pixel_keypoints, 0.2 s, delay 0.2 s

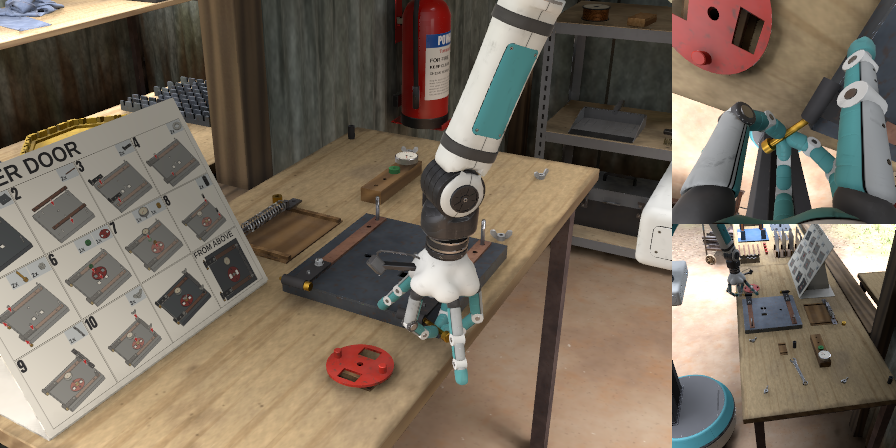R 154 166 1171, -1 86 50, 86 -25 44, 5, tips 0 -10 132, 100 -33 140, 7 8 132, -7 9 132, -98 -32 142. Base. Camera 704, -3 -90 -44

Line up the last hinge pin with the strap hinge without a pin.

R610561504598664503606656503t500507494i501500500m493496495r506494494l498499499 B500500500
